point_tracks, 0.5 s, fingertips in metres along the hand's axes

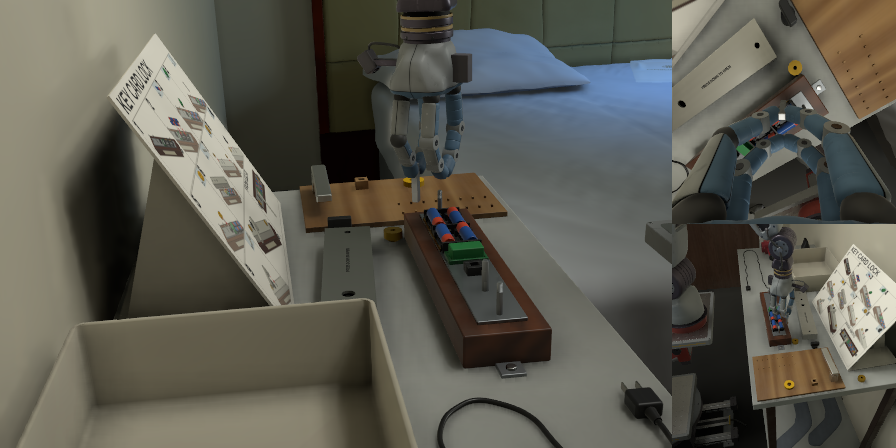R 112 -71 982, 6 94 34, 52 -32 80, 2, tips 19 -10 146, 18 7 146, -18 4 145, -18 -5 145. Camera 1205, -5 -93 -36
0: (426.4, 64.5, 0.941)
1: (424.3, 166.8, 0.973)
2: (431.9, 162.2, 0.990)
3 thumb: (0.019, -0.010, 0.146)
4 index: (0.018, 0.007, 0.146)
5 middle: (-0.018, 0.004, 0.145)
6 ring: (-0.018, -0.005, 0.145)

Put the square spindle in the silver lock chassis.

0: (480.1, 81.1, 0.823)
1: (482.4, 197.3, 0.852)
2: (479.4, 191.8, 0.871)
3 thumb: (0.019, 0.011, 0.134)
4 index: (0.019, -0.024, 0.127)
5 middle: (-0.018, -0.023, 0.127)
6 ring: (-0.018, 0.022, 0.127)
